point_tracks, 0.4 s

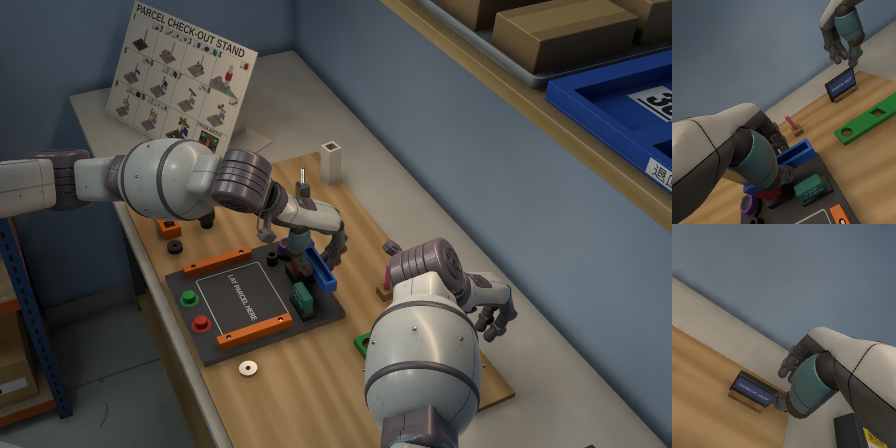R 230 181 1239, 4 74 67, 89 -33 31, 27, tips 22 34 153, 30 81 154, 6 82 154. L -34 73 1349, 2 74 68, -90 30 -31, 18, tips 21 -39 153, 30 -77 154, 6 -78 154. Base. Camera 1057, 3 -76 -65
0: (478.3, 281.9, 1.158)
1: (460.1, 335.8, 1.232)
2: (483.3, 325.5, 1.246)
3: (0.022, 0.034, 0.153)
4: (0.030, 0.081, 0.154)
5: (0.006, 0.082, 0.154)
10: (314.2, 213.9, 1.268)
11: (307.0, 265.9, 1.343)
12: (326.0, 259.2, 1.355)
13: (0.021, -0.039, 0.153)
14: (0.030, -0.077, 0.154)
15: (0.006, -0.078, 0.154)
base: (0.000, 0.000, 0.000)

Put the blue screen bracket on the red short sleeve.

0: (478.2, 282.0, 1.158)
1: (460.0, 336.0, 1.232)
2: (483.3, 325.5, 1.246)
3: (0.021, 0.034, 0.153)
10: (314.3, 213.9, 1.268)
11: (305.6, 266.4, 1.342)
12: (327.4, 258.7, 1.356)
13: (0.021, -0.035, 0.153)
14: (0.030, -0.082, 0.155)
15: (0.006, -0.083, 0.155)
